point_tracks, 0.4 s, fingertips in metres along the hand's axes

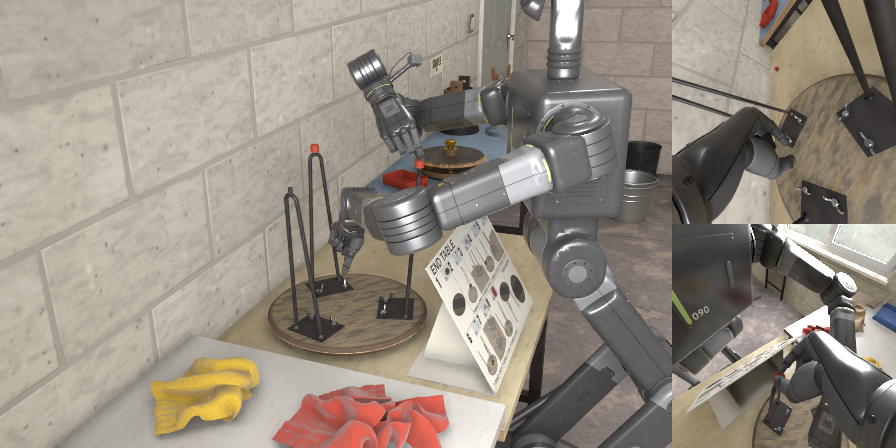R 181 -149 1473, 45 81 38, 9 38 -92, 0, tips 15 35 123, 16 55 124, 7 45 63, -10 42 57, -22 42 51. L 24 96 1590, -23 89 38, -7 38 -92, 7, tips 15 -31 124, 15 -62 125, 6 -43 75, -10 -40 66, -21 -39 59. Base. Camera 818, -4 -93 -37
0: (395.2, 105.9, 1.427)
1: (417.5, 152.8, 1.482)
2: (419.4, 155.5, 1.464)
3 thumb: (0.015, 0.035, 0.123)
4 index: (0.016, 0.055, 0.124)
5 middle: (0.007, 0.045, 0.063)
6 ring: (-0.010, 0.042, 0.057)
7 little: (-0.022, 0.042, 0.051)
10: (357.7, 217.8, 1.544)
11: (344.9, 266.4, 1.577)
12: (345.5, 261.4, 1.602)
13 thumb: (0.015, -0.031, 0.124)
14 index: (0.015, -0.062, 0.125)
15 middle: (0.006, -0.043, 0.075)
16 ring: (-0.010, -0.040, 0.066)
17 little: (-0.021, -0.039, 0.059)
base: (0.000, 0.000, 0.000)

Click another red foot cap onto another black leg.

0: (395.2, 105.0, 1.426)
1: (417.5, 152.0, 1.481)
2: (419.4, 154.7, 1.463)
3 thumb: (0.017, 0.051, 0.117)
4 index: (0.019, 0.040, 0.117)
5 middle: (0.007, 0.045, 0.064)
7 little: (-0.021, 0.041, 0.052)
10: (357.9, 217.7, 1.543)
11: (345.0, 266.4, 1.577)
12: (345.6, 261.3, 1.602)
13 thumb: (0.015, -0.030, 0.124)
14 index: (0.015, -0.063, 0.125)
17 little: (-0.021, -0.039, 0.060)
